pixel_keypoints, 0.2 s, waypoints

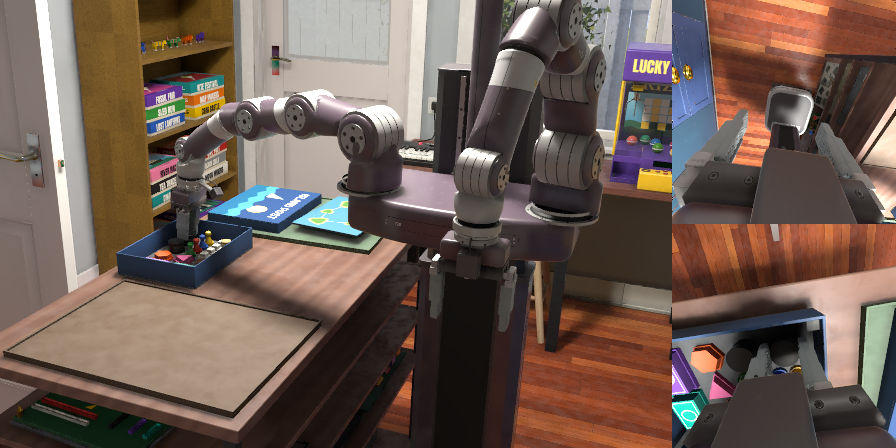R -384 20 1986, -11 92 38, 35 -32 88, 38. L 203 137 1169, -1 94 34, -92 -15 36, 94. Base. Camera 738, 2 -94 -34

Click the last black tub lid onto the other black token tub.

R354447501347517503356508498 L637522500 B500500500
